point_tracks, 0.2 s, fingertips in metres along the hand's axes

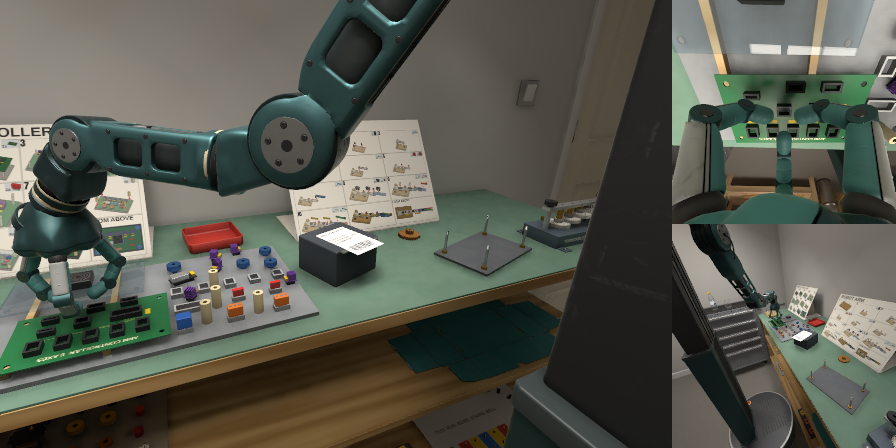R -370 116 532, -3 93 36, 100 5 -5, 27, tips 0 -22 137, 19 11 137, -19 11 137. Base. Camera 365, 3 -93 -36
0: (57.2, 226.3, 0.489)
1: (61.9, 302.8, 0.533)
2: (93.6, 304.9, 0.531)
3 thumb: (0.000, -0.022, 0.137)
4 index: (0.019, 0.011, 0.137)
5 middle: (-0.019, 0.011, 0.137)
base: (0.000, 0.000, 0.000)

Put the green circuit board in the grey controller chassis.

0: (58.1, 226.9, 0.488)
1: (62.2, 303.1, 0.533)
2: (94.1, 305.4, 0.531)
